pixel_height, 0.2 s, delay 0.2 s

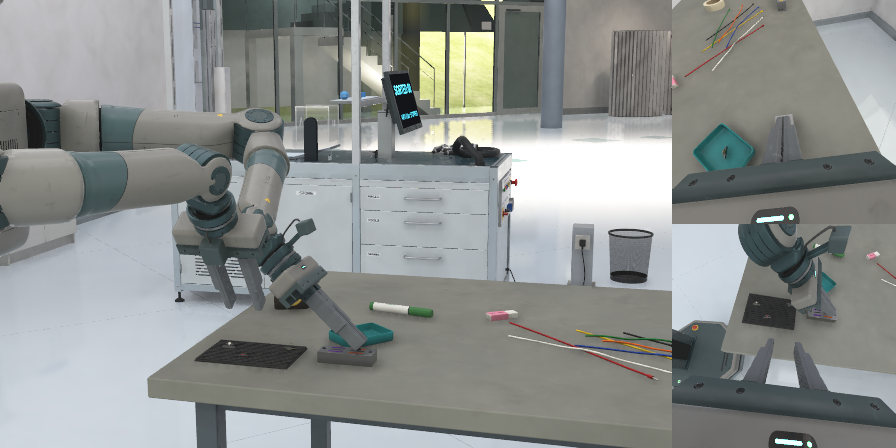R -146 364 1362, 16 83 54, 96 0 -29, 38. L 31 468 1475, 69 69 -21, -28 0 -96, 1. Camera 507, 0 18 98, 100 1 0

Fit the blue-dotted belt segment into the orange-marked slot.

R243298143500500500500 L356340037500500501518
